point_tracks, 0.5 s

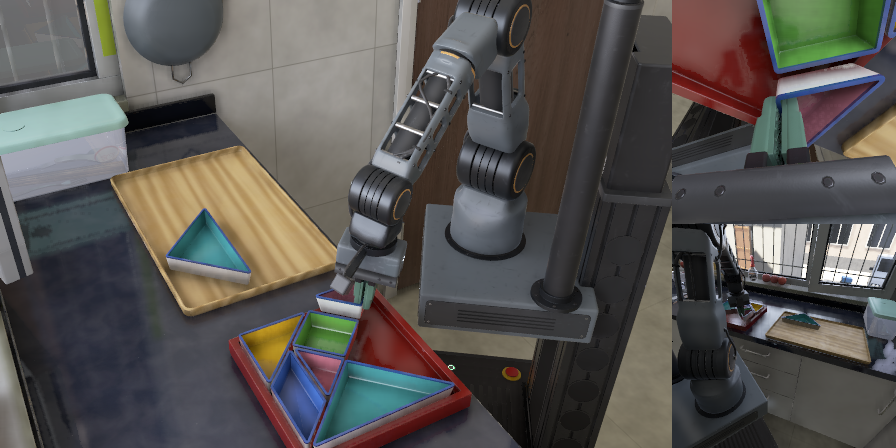R 45 111 1162, -9 81 58, -96 -24 18, 3. Base. Camera 827, 1 -82 -57
0: (373.5, 232.6, 1.092)
1: (370.9, 296.0, 1.160)
2: (356.9, 292.3, 1.164)
base: (0.000, 0.000, 0.000)

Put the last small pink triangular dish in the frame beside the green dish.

0: (370.4, 247.5, 1.108)
1: (373.4, 310.8, 1.174)
2: (348.7, 304.1, 1.181)
